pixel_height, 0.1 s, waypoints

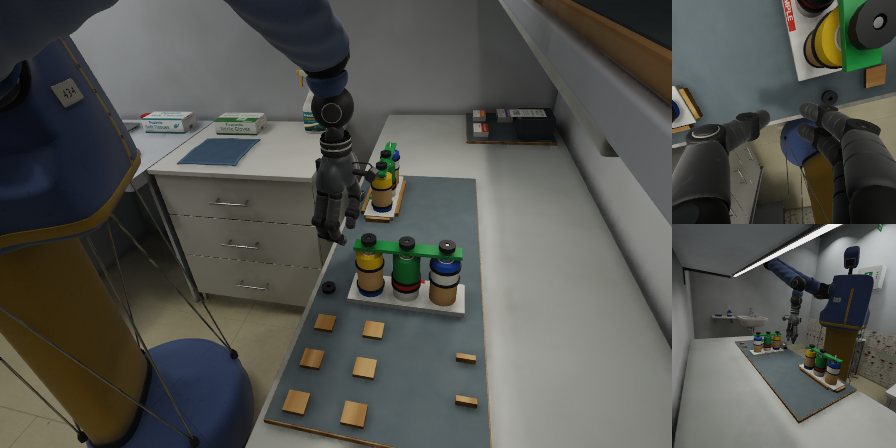R -24 482 696, 0 100 0, -54 0 -84, 36, tips 0 -30 177, 15 29 178, -15 29 178. Camera 600, -5 56 83, 100 8 0

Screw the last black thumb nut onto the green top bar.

R329263079500501500501t500500500i500500500m500500500
